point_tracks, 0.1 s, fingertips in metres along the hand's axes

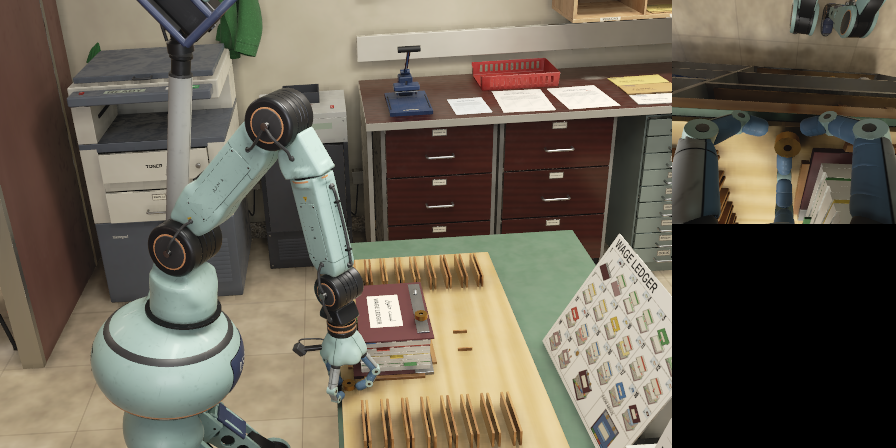R 22 350 1678, 6 90 43, 43 -42 80, 39, tips 0 -27 132, 24 14 132, -24 14 133. Base. Camera 1058, -5 -90 -44
0: (341.9, 341.8, 1.625)
1: (339.4, 397.8, 1.654)
2: (351.2, 381.3, 1.701)
3 thumb: (0.000, -0.027, 0.132)
4 index: (0.024, 0.014, 0.132)
5 middle: (-0.024, 0.014, 0.133)
base: (0.000, 0.000, 0.000)

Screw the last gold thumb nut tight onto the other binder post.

0: (341.9, 342.1, 1.625)
1: (340.0, 397.4, 1.656)
2: (350.6, 382.3, 1.699)
3 thumb: (0.000, -0.022, 0.132)
4 index: (0.020, 0.011, 0.132)
5 middle: (-0.020, 0.011, 0.133)
